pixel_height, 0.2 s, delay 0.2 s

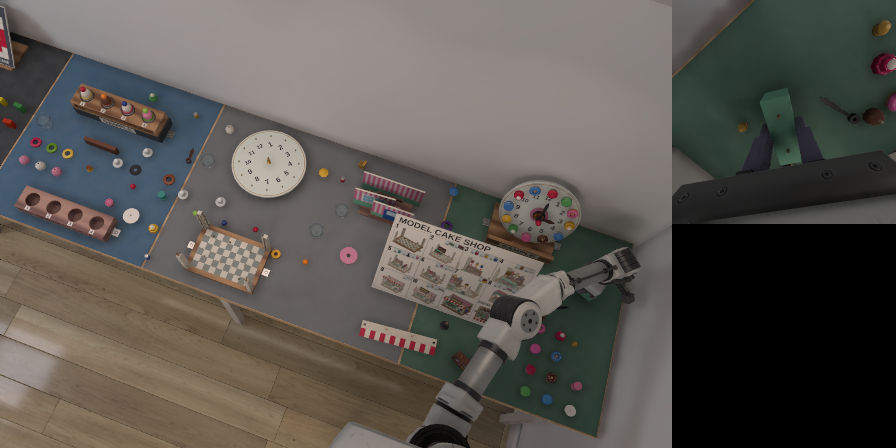R 765 1587 420, 0 100 1, -66 1 -75, 29. Base. Camera 1643, 3 94 35, 100 -3 0

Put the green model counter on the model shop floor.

R595275149500503500492 B500500500
